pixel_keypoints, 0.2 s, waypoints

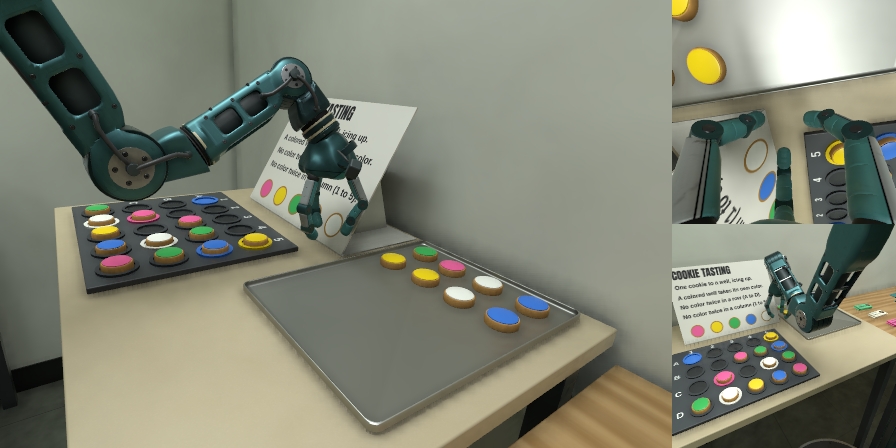R -18 3 696, -5 94 33, -99 -8 7, 53, tips 0 -34 152, 30 17 152, -30 17 152. Base. Camera 296, 5 -94 -33

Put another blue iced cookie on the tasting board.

R492400501511504500467499501t500500500i501500500m500500500 B523499430
